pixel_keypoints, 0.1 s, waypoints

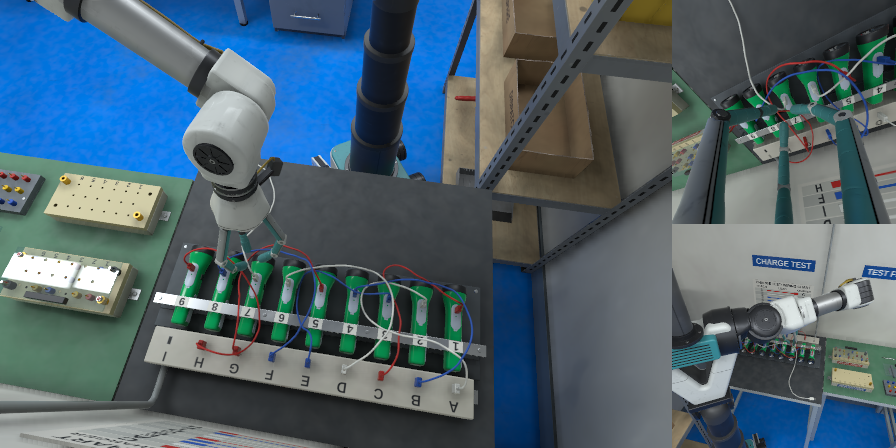R -153 58 689, -9 54 84, 44 77 -46, 23, tips 0 -18 200, 16 9 200, -16 9 199. Base. Camera 1594, 0 -42 -91

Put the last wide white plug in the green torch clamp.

R402427552403484536415511531t500499500i501501500m500500500 B500500500
